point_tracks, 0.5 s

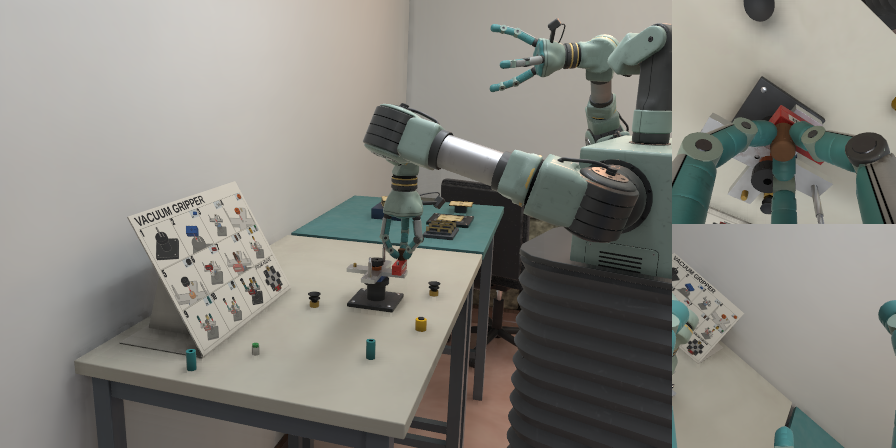R 388 -390 1508, -100 5 7, 5 -35 93, 142, tips 0 -82 147, 71 41 147, -71 41 147. L 154 66 1478, -1 97 23, 72 17 -67, 12, tips 0 14 147, 13 -7 146, -12 -7 146. Base. Camera 538, 1 -97 -24
0: (549.2, 56.2, 1.499)
1: (504.6, 63.5, 1.432)
2: (491.7, 55.8, 1.583)
3: (0.000, -0.082, 0.147)
4: (0.071, 0.041, 0.147)
5: (-0.071, 0.041, 0.147)
10: (402.7, 200.8, 1.450)
11: (406.3, 252.6, 1.468)
12: (395.5, 249.9, 1.489)
13: (0.000, 0.014, 0.147)
14: (0.013, -0.007, 0.146)
15: (-0.012, -0.007, 0.146)
base: (0.000, 0.000, 0.000)

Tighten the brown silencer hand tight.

0: (549.3, 56.2, 1.499)
1: (504.7, 63.6, 1.432)
2: (491.7, 55.8, 1.584)
10: (402.5, 201.3, 1.451)
11: (404.1, 253.3, 1.466)
12: (397.2, 250.0, 1.492)
14: (0.013, -0.008, 0.146)
